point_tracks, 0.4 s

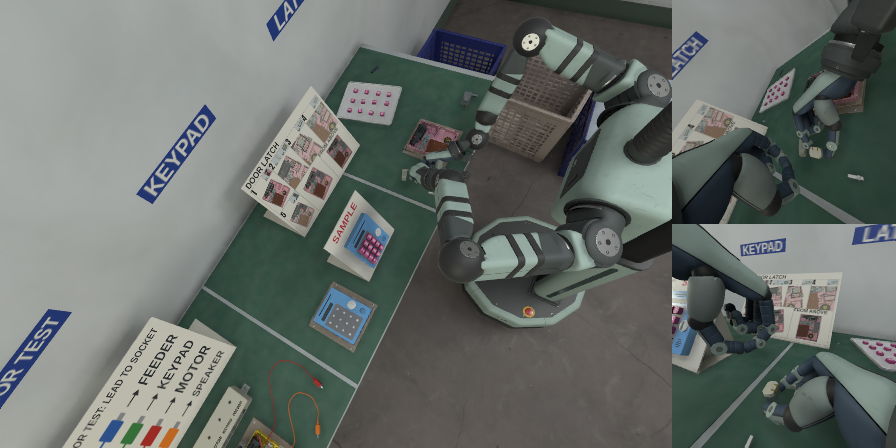R 305 -158 1137, -29 84 46, -88 -42 22, 8, tips 13 23 104, 13 51 105, 5 38 53, -9 36 47. L 277 -138 1082, 15 33 93, 48 80 -36, 0, tips 15 -33 90, 17 -42 91, 6 -37 57, -8 -35 51. Base. Camera 1093, -19 -36 -91
0: (439.0, 143.7, 1.082)
1: (427.9, 178.6, 1.134)
2: (420.1, 175.4, 1.140)
3: (0.013, 0.023, 0.104)
4: (0.013, 0.051, 0.105)
5: (0.005, 0.038, 0.053)
6: (-0.009, 0.036, 0.047)
10: (423.9, 162.1, 0.970)
11: (421.8, 183.0, 1.078)
12: (418.3, 178.4, 1.085)
13: (0.015, -0.033, 0.090)
14: (0.017, -0.042, 0.091)
15: (0.006, -0.037, 0.057)
16: (-0.008, -0.035, 0.051)
base: (0.000, 0.000, 0.000)

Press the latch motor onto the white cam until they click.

0: (433.8, 149.6, 1.118)
1: (425.2, 184.7, 1.146)
2: (419.6, 183.0, 1.153)
3: (0.014, 0.034, 0.101)
4: (0.015, 0.041, 0.102)
10: (424.7, 162.4, 0.984)
11: (424.1, 183.7, 1.090)
12: (420.6, 179.2, 1.098)
13: (0.015, -0.034, 0.089)
14: (0.017, -0.041, 0.090)
15: (0.006, -0.037, 0.058)
